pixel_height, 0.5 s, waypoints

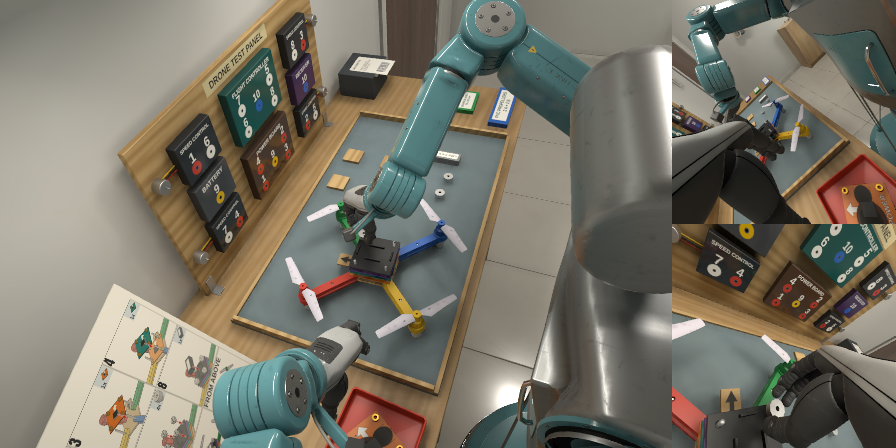R -23 675 565, 0 100 0, -43 0 90, 22, tips 15 28 124, 24 65 125, 6 65 125. L -55 596 238, 0 100 0, -40 0 -92, 96, tips 15 12 123, 21 -104 125, 4 -106 125. Base. Camera 778, -8 75 66, 99 11 0

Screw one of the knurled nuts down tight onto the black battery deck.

R363230104500373499507t500497500i500504500m500505500 L344382182500500500500t500500500i500499500m500501500 B500500500
